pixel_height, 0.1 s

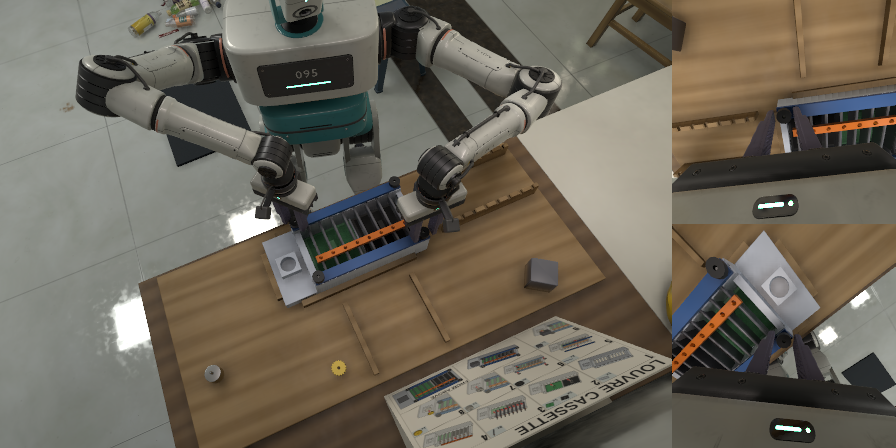R -160 910 461, 0 100 0, -90 0 44, 35. L 133 911 424, 0 100 0, -92 0 -39, 35. Base. Camera 1006, -6 89 44, 100 7 0

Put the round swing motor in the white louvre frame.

R294220098500500500500 L423230097500500500500 B500500500
